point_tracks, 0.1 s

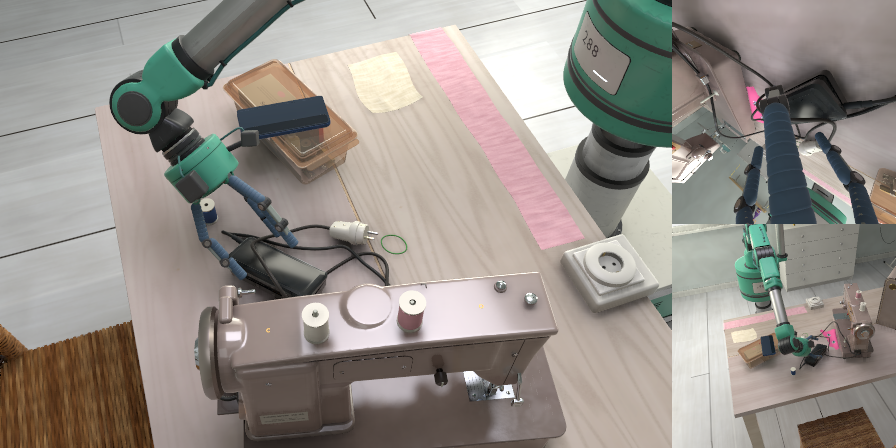R -106 41 1070, 60 75 29, -63 21 74, 106. Camera 965, -1 -59 -81
0: (220.9, 191.4, 1.035)
1: (292.2, 240.7, 1.023)
2: (248.3, 255.3, 1.117)

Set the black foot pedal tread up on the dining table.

0: (228.4, 180.2, 0.997)
1: (295.8, 237.8, 1.009)
2: (247.5, 243.6, 1.086)
